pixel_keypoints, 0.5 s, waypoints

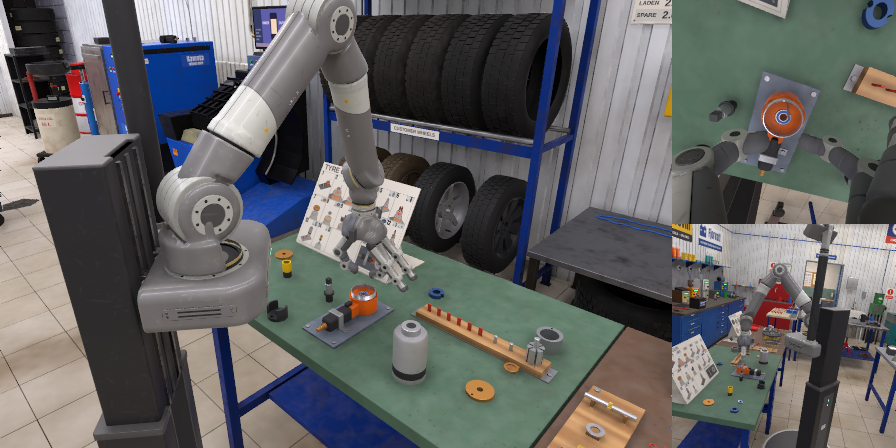R 73 131 1265, 2 91 41, 86 19 -47, 33, tips 0 -29 158, 30 124 157, 0 27 160, -30 125 157. Base. Camera 752, -2 -91 -40

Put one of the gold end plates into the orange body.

R526506497517563498536572495t500500500i500500500m500500500r500500501 B500500500
